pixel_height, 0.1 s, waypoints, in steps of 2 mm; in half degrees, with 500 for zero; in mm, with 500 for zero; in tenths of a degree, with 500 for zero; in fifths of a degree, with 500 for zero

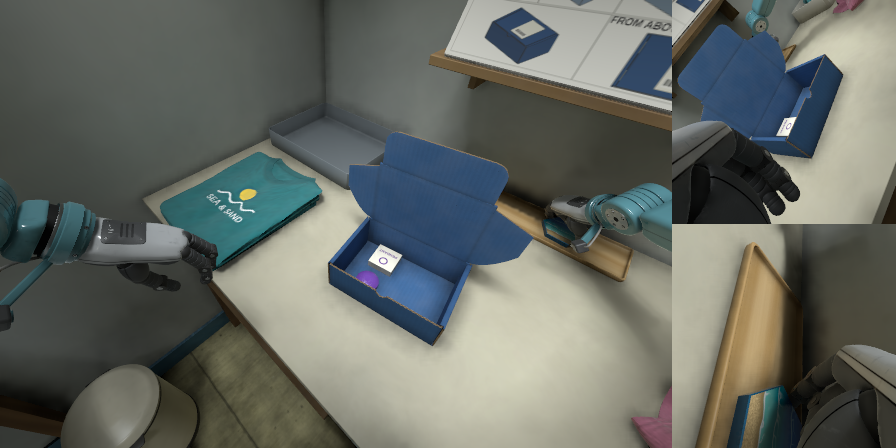R 544 510 456, 43 90 9, -22 0 98, 53, tips 14 0 124, 14 92 125, 6 43 71. L -214 359 224, 6 99 13, -93 10 -36, 27, tips 15 -26 124, 21 -68 126, 4 -68 125. Base. Head 0 47. Camera 1327, 0 73 68, 100 0 0

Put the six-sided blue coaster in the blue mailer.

R568223419500500500485t502519500i502480500m500500496 L187278484500500500501t500501500i500500499m500500500 B500500500 E500498
